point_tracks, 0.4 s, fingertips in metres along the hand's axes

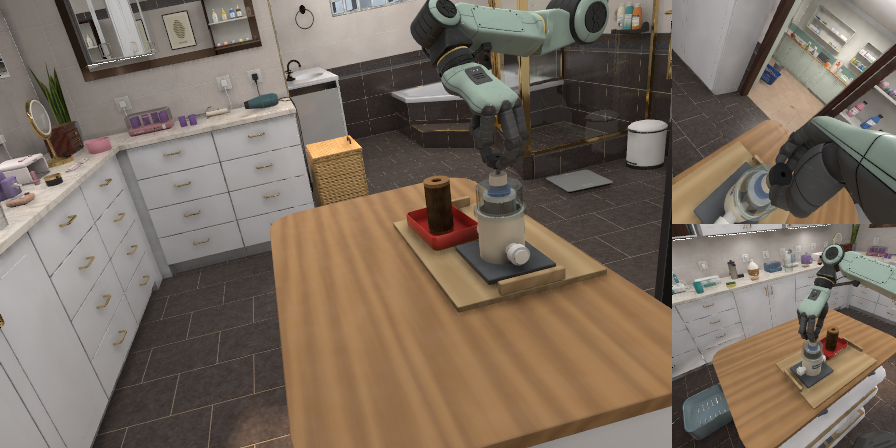R 283 -120 837, 18 90 39, 38 30 -87, 30, tips 20 32 148, 31 82 150, 8 81 150, -13 52 67. Camera 1271, -18 -90 -39
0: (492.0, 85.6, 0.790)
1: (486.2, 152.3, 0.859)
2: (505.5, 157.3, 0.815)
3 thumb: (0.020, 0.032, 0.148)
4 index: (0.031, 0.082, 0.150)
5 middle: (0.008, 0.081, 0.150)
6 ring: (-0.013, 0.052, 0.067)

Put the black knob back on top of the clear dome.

0: (492.5, 90.2, 0.793)
1: (489.3, 157.0, 0.856)
2: (502.9, 160.7, 0.825)
3 thumb: (0.020, 0.043, 0.146)
4 index: (0.030, 0.075, 0.149)
5 middle: (0.008, 0.076, 0.148)
